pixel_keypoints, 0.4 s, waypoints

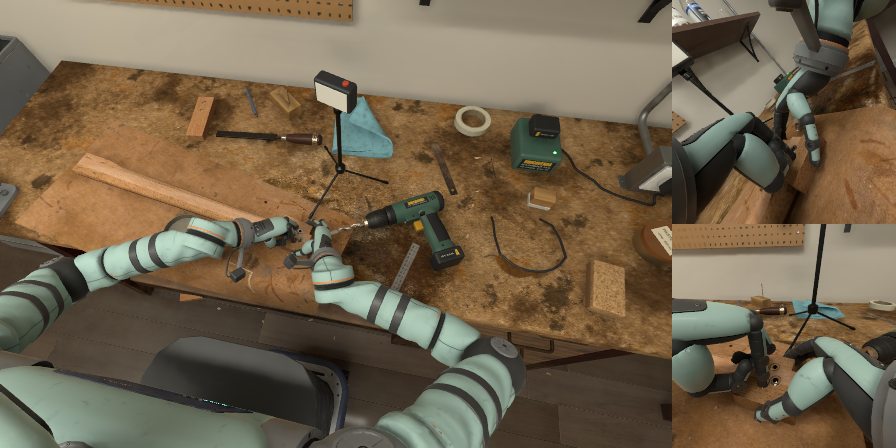R -79 34 801, -61 6 79, 42 -82 39, 67, tips 13 0 105, 17 79 106, 2 79 106. L -100 36 786, 37 34 87, -78 62 9, 0, tips 18 -37 67, 14 -40 104, 5 -37 63. Base. Camera 750, -4 -45 -89

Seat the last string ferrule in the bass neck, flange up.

R496518499458540503473502496t503527499i500480500m500489499 L427494500453526500459518500t500500500i499497501m500500500 B500500500
